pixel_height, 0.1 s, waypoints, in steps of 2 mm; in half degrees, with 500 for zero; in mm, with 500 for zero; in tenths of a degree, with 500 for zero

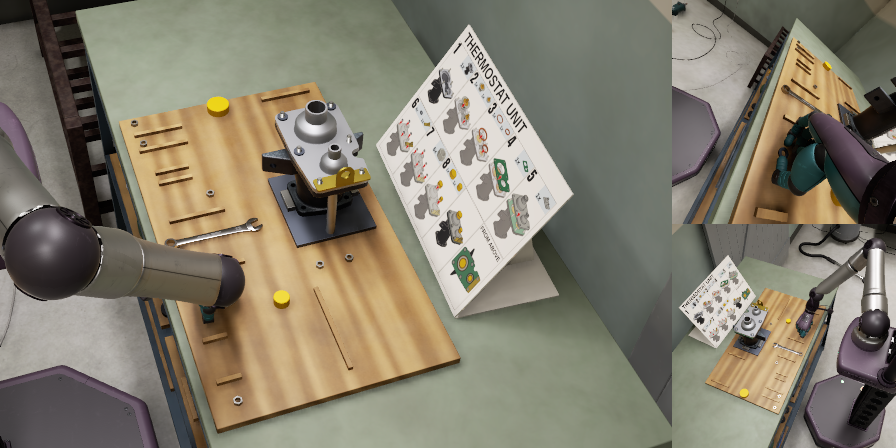R -149 1293 950, 0 100 0, -18 0 98, 8, tips 18 31 106, 18 64 108, 6 44 74, -10 40 66, -22 39 59. Base. Camera 2104, 4 75 66, 100 -5 0

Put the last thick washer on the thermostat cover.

R205306405500500500497t500500500i501495500m500500500r500500500l500500500 B500500500
